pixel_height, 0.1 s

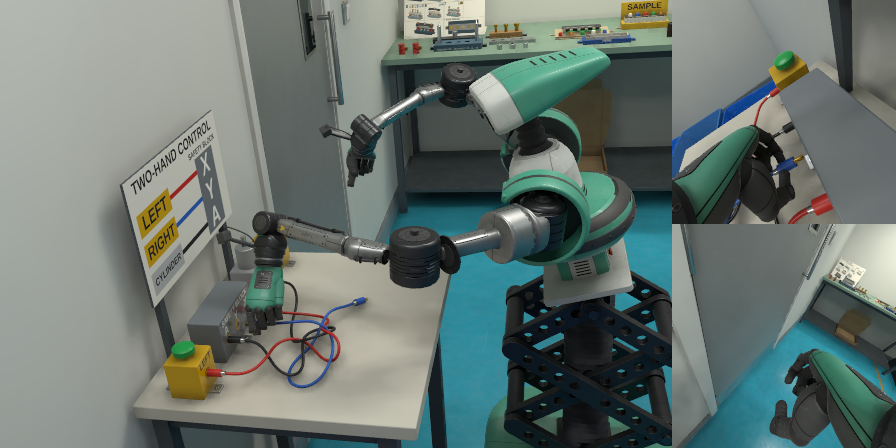R -53 794 1886, -26 97 1, 6 0 100, 14, tips 17 27 107, 17 68 108, 7 43 74, -10 40 66, -21 39 60. L -257 861 1317, -6 99 13, 18 -12 98, 1, tips 17 -36 105, 19 -58 108, 6 -45 63, -10 -43 55, -22 -42 51. Base. Camera 892, -5 43 90, 99 12 0

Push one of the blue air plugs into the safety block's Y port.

R349182098500500500501t500500500i500500500m500500500r500500500l500500499 L260328028500500501499t503477485i506525479m500500500r500501500l501500500 B500500500
